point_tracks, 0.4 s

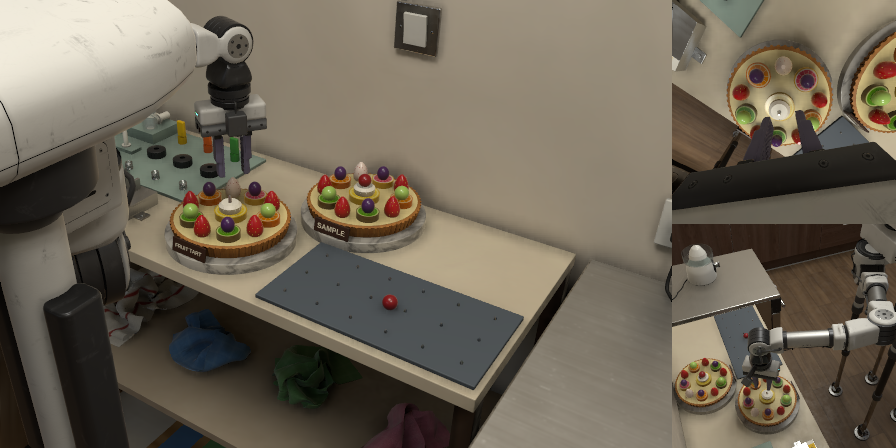R -178 -98 1314, -3 86 51, 93 -17 33, 32. Base. Camera 729, 3 -86 -51
0: (229.1, 101.0, 1.253)
1: (217.4, 168.6, 1.305)
2: (246.8, 164.2, 1.323)
base: (0.000, 0.000, 0.000)

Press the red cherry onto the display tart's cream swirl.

0: (274.0, 116.6, 1.197)
1: (260.0, 186.7, 1.249)
2: (290.2, 181.8, 1.267)
